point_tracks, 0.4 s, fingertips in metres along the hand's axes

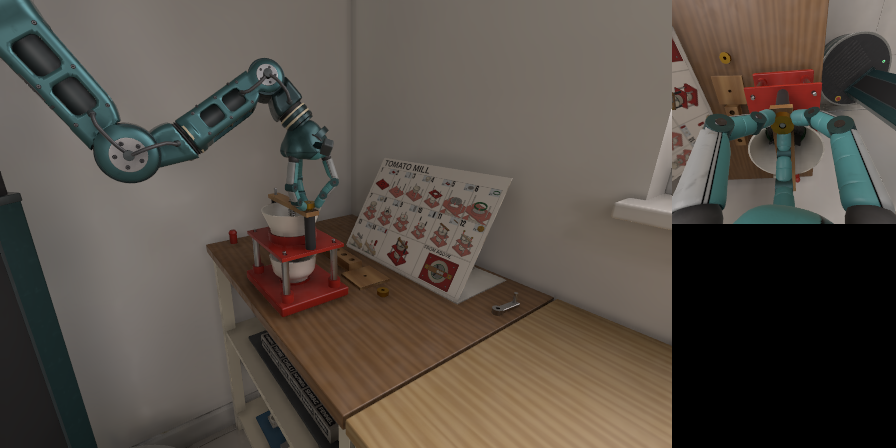R -58 -45 716, 1 95 32, -100 0 2, 20, tips 0 -20 150, 15 9 150, -14 8 150. Base. Camera 420, -1 -95 -32
0: (304.5, 141.7, 0.677)
1: (316.4, 201.3, 0.716)
2: (297.1, 201.4, 0.717)
3 thumb: (0.000, -0.020, 0.150)
4 index: (0.015, 0.009, 0.150)
5 middle: (-0.014, 0.008, 0.150)
base: (0.000, 0.000, 0.000)

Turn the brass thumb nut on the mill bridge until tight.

0: (305.0, 141.7, 0.679)
1: (312.5, 203.3, 0.702)
2: (302.5, 199.2, 0.733)
3 thumb: (0.000, 0.006, 0.134)
4 index: (-0.018, -0.010, 0.122)
5 middle: (0.019, -0.011, 0.121)
